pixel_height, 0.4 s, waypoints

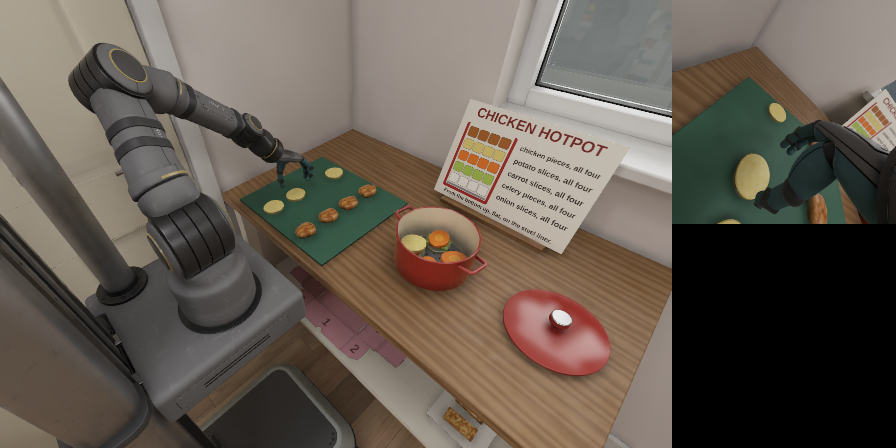R -141 557 811, 1 100 -1, 87 0 50, 61, tips 13 2 104, 18 76 106, 3 76 105. Base. Camera 625, -3 67 74, 100 4 0

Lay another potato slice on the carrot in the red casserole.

R293181060500500500499t500500500i500500500m500500500 B501499500
